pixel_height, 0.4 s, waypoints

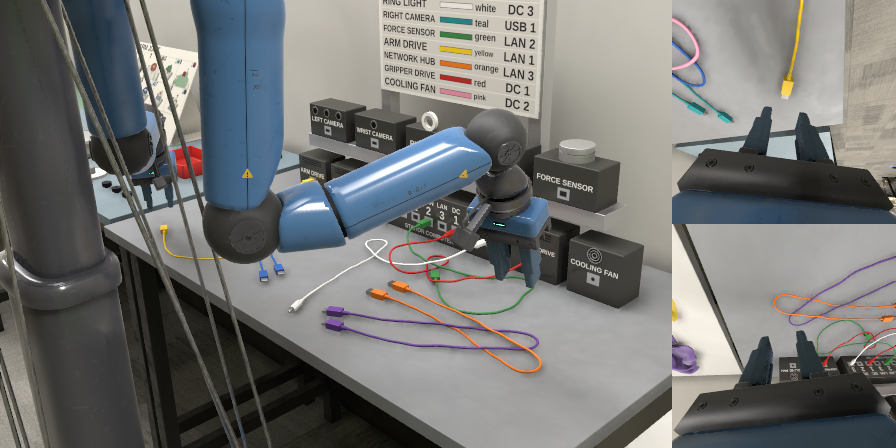R 228 478 972, 21 94 27, -80 1 60, 34. L -421 580 1615, -7 91 41, -98 0 -17, 34. Base. Camera 654, -2 38 93, 100 5 0

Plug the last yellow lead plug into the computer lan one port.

R516270176 L163225018501498500500 B500500500
